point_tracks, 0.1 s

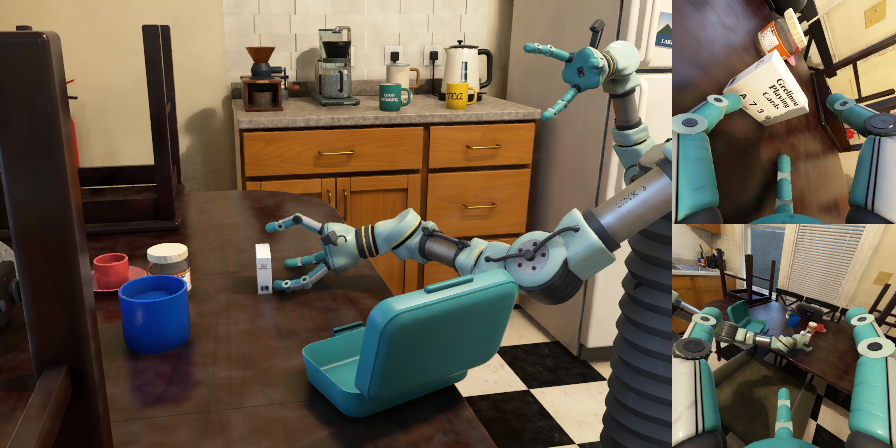R 437 -293 1256, -77 26 -58, -58 10 81, 142, tips 0 -82 147, 71 41 147, -71 41 147. L -102 64 1183, -96 19 18, -24 -93 -27, 105, tips 0 61 147, 52 -30 147, -52 -30 147. Camera 464, 0 -95 -30
0: (587.2, 68.2, 1.326)
1: (591.9, 63.2, 1.191)
2: (521.5, 86.5, 1.322)
3: (0.000, -0.082, 0.147)
4: (0.071, 0.041, 0.147)
5: (-0.071, 0.041, 0.147)
10: (342.6, 245.4, 1.161)
11: (271.8, 226.2, 1.166)
12: (289.4, 287.7, 1.200)
13: (0.000, 0.061, 0.147)
14: (0.052, -0.030, 0.147)
15: (-0.052, -0.030, 0.147)

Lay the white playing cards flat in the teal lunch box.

0: (587.1, 68.3, 1.326)
1: (591.7, 63.2, 1.191)
2: (521.3, 86.6, 1.322)
10: (333.0, 247.0, 1.153)
11: (261.8, 227.8, 1.159)
12: (279.8, 289.7, 1.192)
